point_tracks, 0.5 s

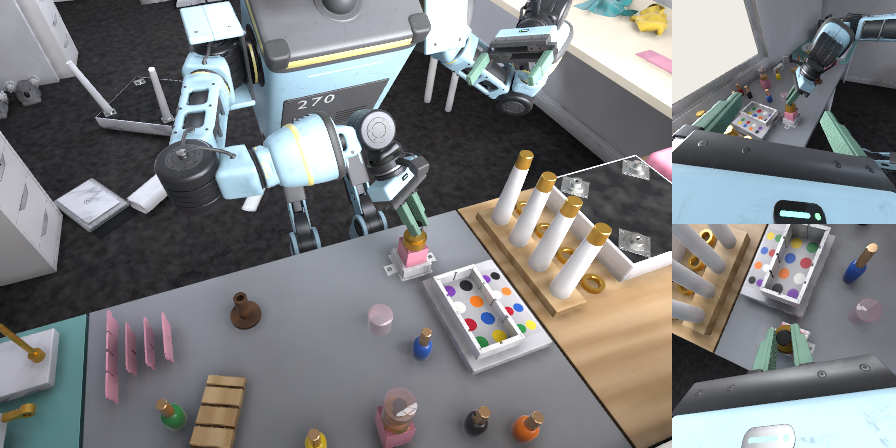R 158 2 805, 47 80 37, -61 60 -52, 20. L 312 -277 789, -58 76 -30, -68 -24 69, 110. Base. Camera 737, -2 -66 -75
0: (390.8, 171.3, 0.760)
1: (422.3, 217.6, 0.815)
2: (411.9, 230.2, 0.794)
10: (527.8, 36.8, 0.825)
11: (469.0, 76.3, 0.834)
12: (534.9, 76.4, 0.744)
base: (0.000, 0.000, 0.000)

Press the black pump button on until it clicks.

0: (391.5, 167.9, 0.753)
1: (421.4, 216.7, 0.806)
2: (413.9, 225.6, 0.791)
10: (527.7, 36.7, 0.825)
11: (469.0, 76.2, 0.834)
12: (534.9, 76.3, 0.744)
